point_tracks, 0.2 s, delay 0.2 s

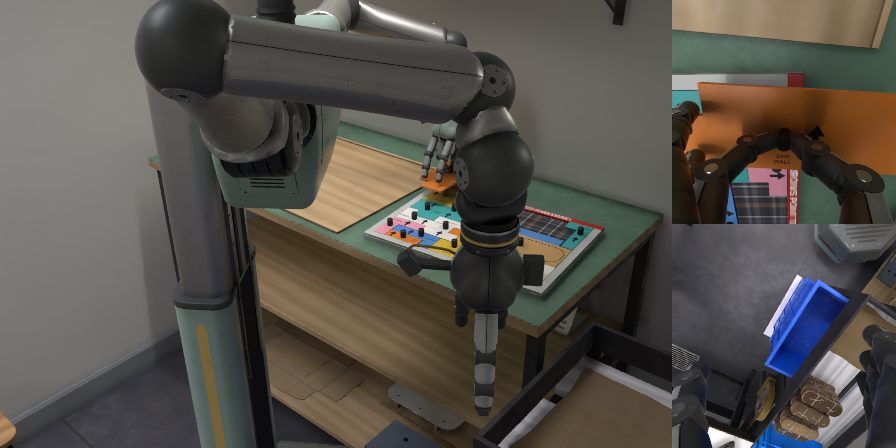R 167 149 826, 5 88 48, 15 -48 86, 126, tips 0 -75 145, 23 74 147, 0 74 147, -23 74 147. L 299 -154 1892, 6 88 46, 70 -37 62, 7, tips 0 13 144, 23 -77 145, 0 -11 146, -23 -78 145. Base. Camera 873, -5 -88 -48
0: (486.5, 264.0, 0.768)
1: (482.6, 397.5, 0.762)
2: (479.6, 315.5, 0.889)
3: (0.000, -0.075, 0.145)
4: (0.023, 0.074, 0.147)
5: (0.000, 0.074, 0.147)
6: (-0.023, 0.074, 0.147)
10: (449.7, 120.6, 1.836)
11: (452.3, 162.6, 1.900)
12: (446.1, 165.9, 1.883)
13: (0.000, 0.013, 0.144)
14: (0.023, -0.077, 0.145)
15: (0.000, -0.011, 0.146)
16: (-0.023, -0.078, 0.145)
base: (0.000, 0.000, 0.000)

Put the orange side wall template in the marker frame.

0: (486.9, 264.2, 0.768)
1: (482.9, 397.7, 0.762)
2: (479.8, 315.6, 0.889)
10: (484.2, 131.5, 1.759)
11: (486.0, 176.6, 1.814)
12: (478.1, 177.1, 1.813)
13: (0.000, -0.008, 0.133)
15: (0.000, 0.020, 0.127)
base: (0.000, 0.000, -0.001)
